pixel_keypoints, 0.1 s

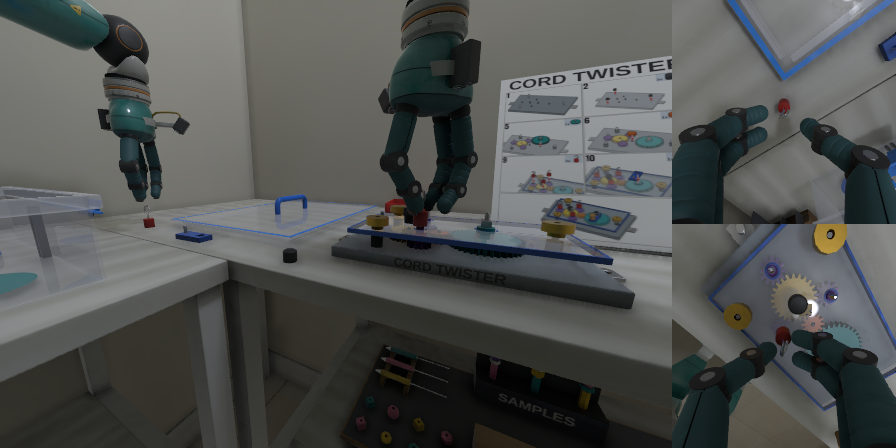R 99 -28 263, 4 98 21, 90 -13 42, 13, tips 0 -15 146, 12 15 147, -12 15 147. L -347 -60 433, 0 98 20, 40 19 -90, 30, tips 0 24 146, 12 -23 147, -12 -23 147. Base. Head 28 12. Camera 98, 0 -98 -21

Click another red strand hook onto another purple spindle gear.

R594280500580462507596459494t500504499i500496499m500496499 Lt500500500i500499500m500500500 B500500500
